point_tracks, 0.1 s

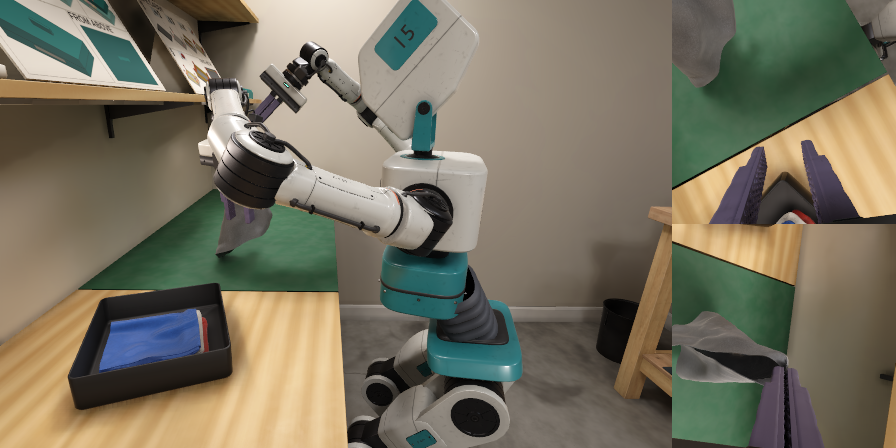R -238 -260 1006, -70 71 8, -71 -67 -21, 2. L -216 -20 833, -1 87 49, 94 17 -28, 38. Base. Camera 443, 2 -95 -31
0: (277.7, 94.3, 0.995)
1: (250.6, 130.1, 1.008)
2: (244.4, 124.2, 1.003)
10: (232.4, 163.3, 0.774)
11: (250.4, 216.1, 0.825)
12: (228.0, 211.9, 0.842)
base: (0.000, 0.000, 0.000)

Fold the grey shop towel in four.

0: (274.6, 94.2, 0.984)
1: (246.8, 130.0, 0.993)
2: (241.1, 124.6, 0.989)
10: (232.0, 163.4, 0.773)
11: (250.1, 216.3, 0.824)
12: (227.6, 212.1, 0.840)
base: (0.000, 0.000, -0.024)
